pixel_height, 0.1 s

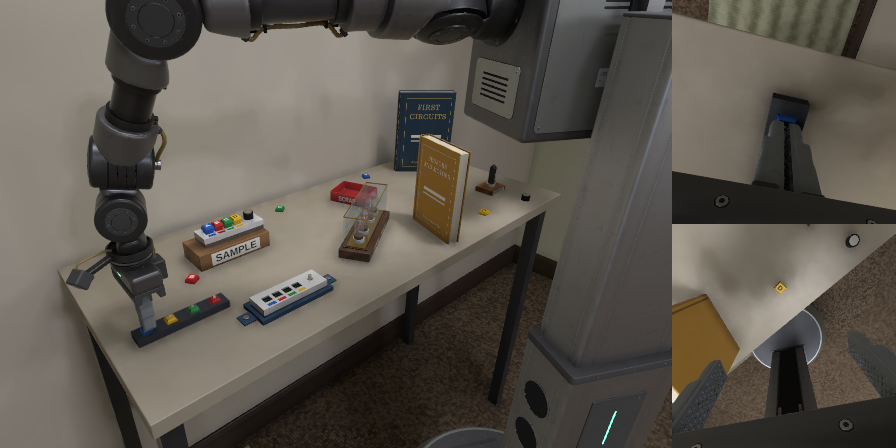R 409 258 1080, 0 100 0, 97 0 23, 110. L -324 507 616, 0 100 0, -66 0 75, 3. Camera 541, 0 46 89, 100 0 0

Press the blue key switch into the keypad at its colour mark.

R507110283500500500500 L146317040500500500497
